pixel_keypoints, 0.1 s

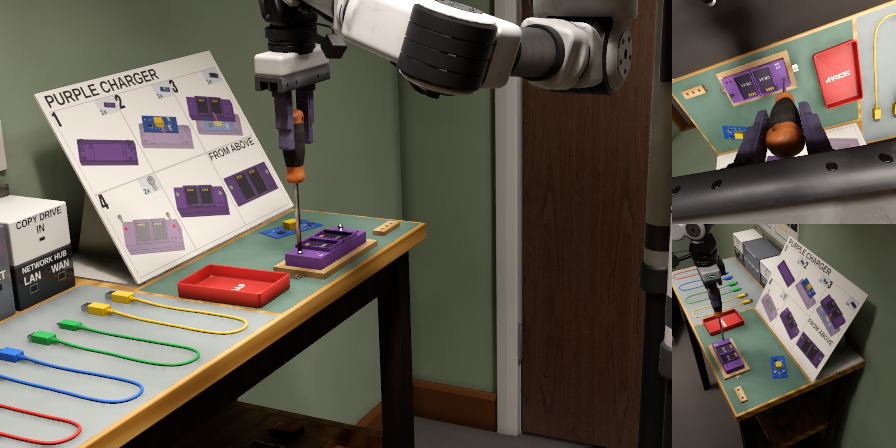R -55 -118 1533, 4 95 30, -55 27 -79, 33. Camera 518, -5 -96 -29

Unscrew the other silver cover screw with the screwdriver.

R455244503463368502457379502
